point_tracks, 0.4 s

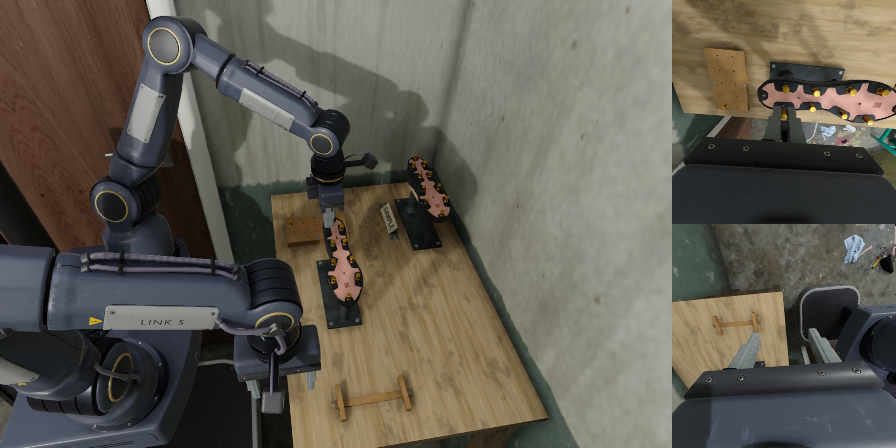R -80 242 659, -1 71 71, -99 10 -12, 70. L -17 -10 967, -1 71 71, 16 70 -69, 8. Base. Camera 869, 1 -71 -71
0: (275.6, 342.5, 0.575)
1: (311.7, 379.2, 0.665)
2: (252.0, 388.1, 0.654)
10: (327.5, 175.9, 0.882)
11: (328.5, 222.8, 0.957)
12: (326.5, 213.9, 0.976)
base: (0.000, 0.000, 0.000)

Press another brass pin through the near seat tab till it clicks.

0: (275.7, 342.7, 0.575)
1: (311.9, 379.4, 0.665)
2: (252.2, 388.3, 0.654)
10: (327.2, 179.3, 0.888)
11: (328.0, 224.4, 0.966)
12: (326.6, 218.0, 0.980)
